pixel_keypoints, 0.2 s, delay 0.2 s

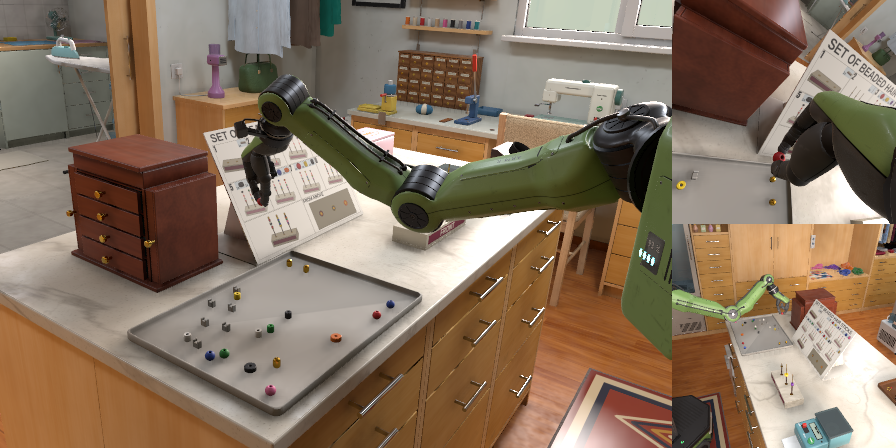R -143 -51 1147, 6 93 36, -52 -28 81, 3, tips 15 34 124, 16 60 125, 7 44 64, -10 41 57. Base. Camera 551, 4 -93 -36

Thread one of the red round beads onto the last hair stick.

R438345521445437525443434521t500505498i501495499m500500500r500500500 B500500500
